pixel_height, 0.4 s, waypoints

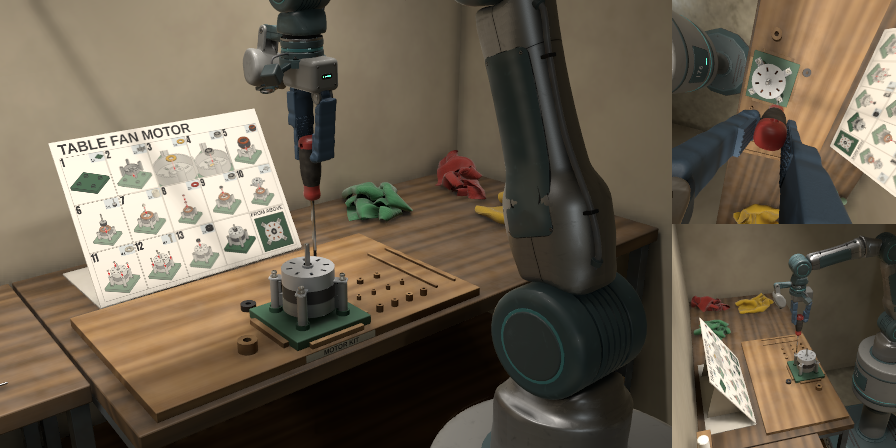R -53 301 1136, 0 100 3, -60 -2 80, 31. Base. Camera 579, -1 35 94, 100 2 0

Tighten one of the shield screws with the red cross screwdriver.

R302152278500387500491 B500500500
